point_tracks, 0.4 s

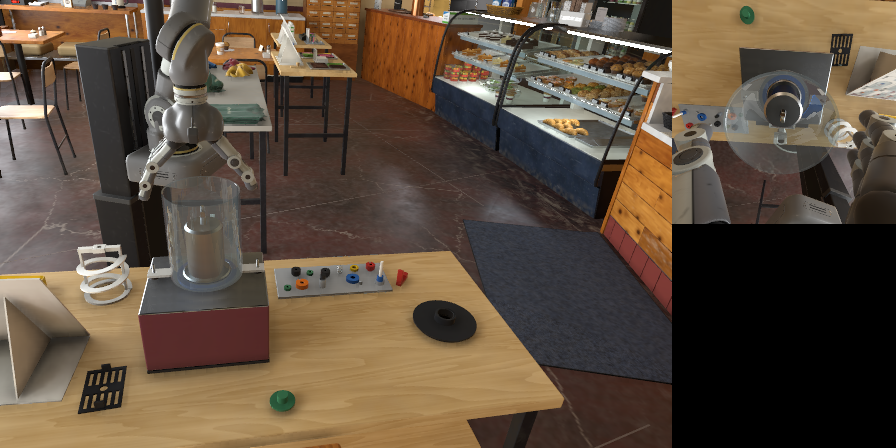R -281 -78 990, -5 88 48, -98 5 -20, 152, tips 0 -106 168, 30 103 170, 0 103 170, -30 103 170. Base. Camera 787, 6 -88 -47
0: (193.0, 128.3, 0.932)
1: (240.9, 183.5, 1.007)
2: (154.0, 186.6, 0.972)
3: (0.000, -0.106, 0.168)
4: (0.030, 0.103, 0.170)
5: (0.000, 0.103, 0.170)
6: (-0.030, 0.103, 0.170)
base: (0.000, 0.000, 0.000)

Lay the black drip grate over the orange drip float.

0: (191.7, 114.3, 0.920)
1: (240.3, 171.3, 0.994)
2: (152.3, 173.9, 0.960)
3: (0.000, -0.106, 0.167)
5: (0.000, 0.103, 0.171)
